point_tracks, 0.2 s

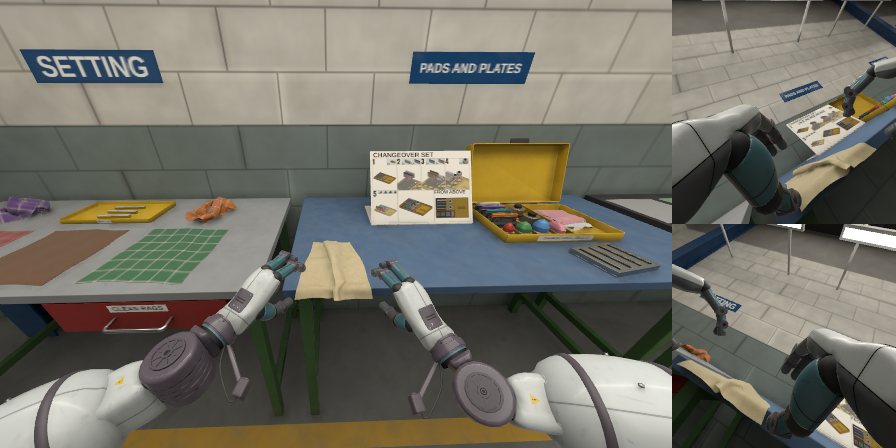R 114 163 556, -36 -1 93, -18 -98 -9, 68, tips 21 14 153, 29 102 155, 6 102 154. L -107 149 552, 41 11 91, -28 96 1, 69, tips 21 -13 153, 30 -102 155, 6 -102 155. Base. Camera 1300, 0 -88 -48
0: (414.8, 306.7, 0.444)
1: (384.2, 306.0, 0.560)
2: (378.2, 272.0, 0.552)
3: (0.021, 0.014, 0.153)
4: (0.029, 0.102, 0.155)
5: (0.006, 0.102, 0.154)
10: (255.4, 292.4, 0.444)
11: (286.1, 301.3, 0.553)
12: (296.1, 266.6, 0.552)
13: (0.021, -0.013, 0.153)
14: (0.030, -0.102, 0.155)
15: (0.006, -0.102, 0.155)
base: (0.000, 0.000, 0.000)

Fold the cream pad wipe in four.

0: (411.4, 316.3, 0.448)
1: (380.6, 309.2, 0.566)
2: (376.4, 276.3, 0.552)
3: (0.022, 0.014, 0.153)
10: (256.8, 306.7, 0.446)
11: (288.3, 306.0, 0.561)
12: (295.2, 272.3, 0.551)
13: (0.022, -0.013, 0.153)
14: (0.030, -0.103, 0.154)
15: (0.006, -0.102, 0.154)
